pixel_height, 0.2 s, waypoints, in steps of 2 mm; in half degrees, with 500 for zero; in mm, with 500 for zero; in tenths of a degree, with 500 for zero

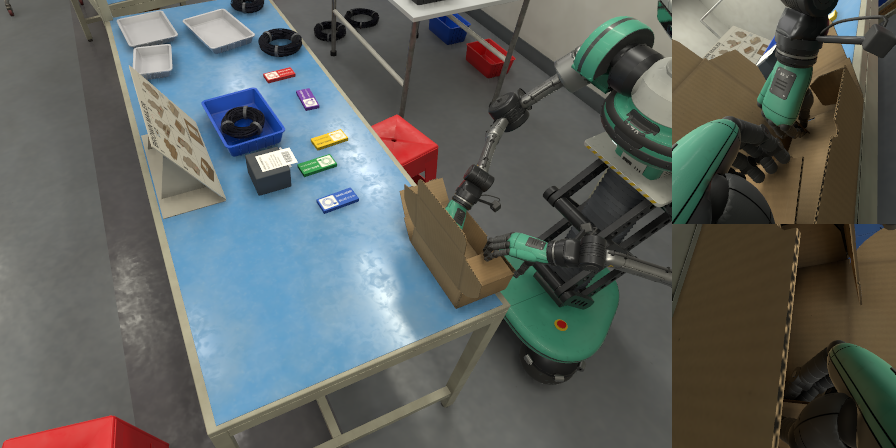R 282 1024 808, -60 80 5, -11 -1 -99, 0, tips 14 41 125, 20 54 125, 5 52 125, -12 51 121, -28 50 110. L 439 954 699, -31 94 11, 77 32 -55, 72, tips 10 3 124, 21 -85 125, 4 -84 125, -12 -81 122, -27 -83 109. Base. Camera 1794, 1 76 65, 100 -1 0

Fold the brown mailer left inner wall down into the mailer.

R429243381500500499500t505535481i499483492m500490495r501496498l500498499 L500260418500500500485t501496501i500502500m500500500r500500500l500500500 B500500500
